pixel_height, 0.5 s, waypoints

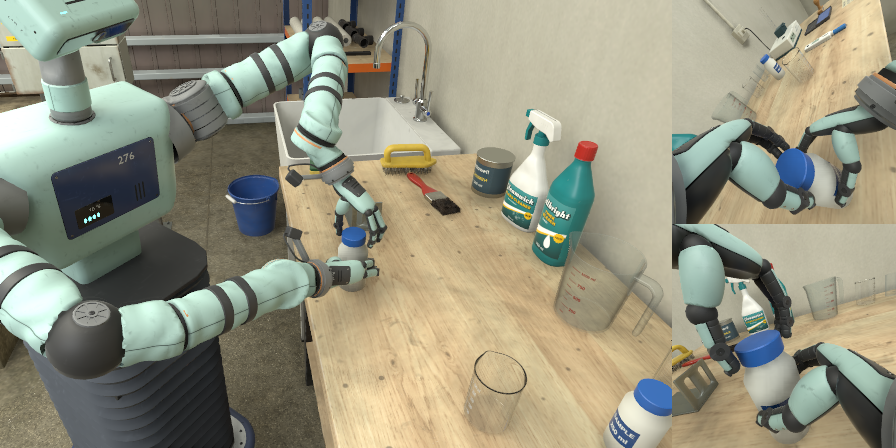R 44 566 722, 12 46 88, 99 0 -14, 50, tips 13 9 104, 18 71 105, 4 72 105. L 51 504 722, 0 100 0, -87 0 49, 54, tips 14 -3 105, 18 -70 105, 3 -69 105. Camera 620, 1 55 83, 100 -2 0

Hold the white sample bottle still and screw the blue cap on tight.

R350262051499500501485t499531493i499480497m500487498 L356234116501391500497t499495500i500498500m500498500
